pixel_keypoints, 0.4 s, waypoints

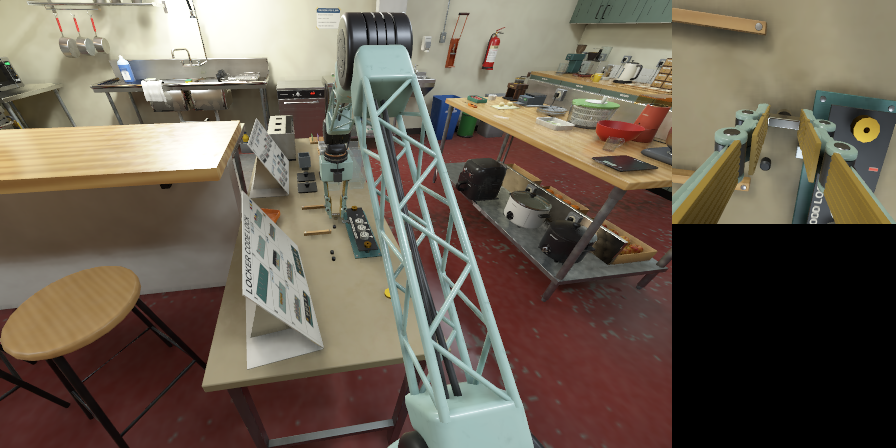R -1 -53 1166, 0 81 59, 99 -8 11, 35. Base. Head -31 36. Camera 680, 0 -81 -59

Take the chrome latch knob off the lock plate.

R499443500491481500507479501 B500500500
